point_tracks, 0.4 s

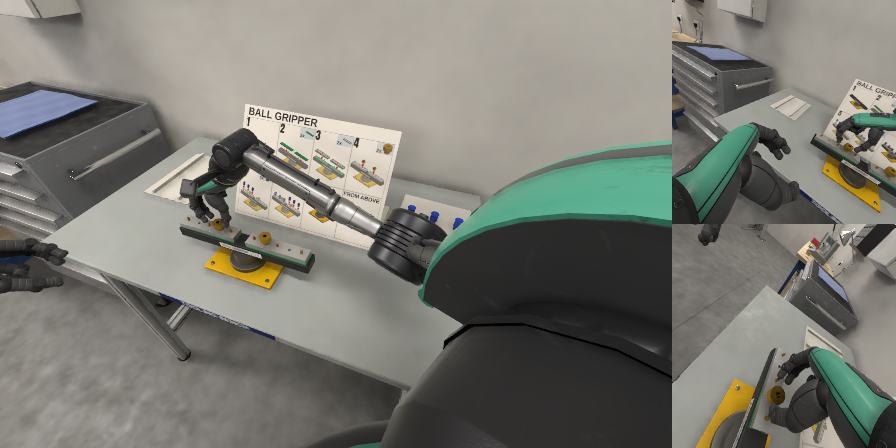R -274 -11 651, -1 73 69, -90 -31 31, 38, tips 15 21 124, 24 74 126, 6 73 125, -10 41 66, -21 39 59. L -462 73 466, 65 20 73, 51 60 -61, 40, tips 15 -19 124, 24 -75 125, 7 -74 125, -10 -40 66, -22 -39 59. Base. Head -42 43. Camera 568, 2 -72 -70
0: (197.9, 173.6, 0.568)
1: (224.8, 222.0, 0.641)
2: (205.3, 214.3, 0.660)
3: (0.015, 0.021, 0.124)
4: (0.024, 0.074, 0.126)
5: (0.006, 0.073, 0.125)
6: (-0.010, 0.041, 0.066)
7: (-0.021, 0.039, 0.059)
10: (-72.2, 260.4, 0.378)
11: (50.6, 281.2, 0.448)
12: (54.2, 255.4, 0.485)
13: (0.015, -0.019, 0.124)
14: (0.024, -0.075, 0.125)
15: (0.007, -0.074, 0.125)
16: (-0.010, -0.040, 0.066)
17: (-0.022, -0.039, 0.059)
base: (0.000, 0.000, 0.000)
head: (-0.733, 0.751)

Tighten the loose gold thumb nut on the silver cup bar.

0: (199.6, 175.7, 0.568)
1: (226.0, 221.2, 0.648)
2: (206.2, 218.8, 0.653)
3: (0.015, 0.024, 0.124)
4: (0.024, 0.069, 0.125)
5: (0.006, 0.069, 0.125)
7: (-0.021, 0.040, 0.059)
10: (-72.3, 260.5, 0.378)
11: (50.4, 281.4, 0.448)
12: (54.0, 255.5, 0.485)
13: (0.015, -0.020, 0.124)
14: (0.024, -0.074, 0.125)
17: (-0.021, -0.039, 0.059)
head: (-0.730, 0.750)
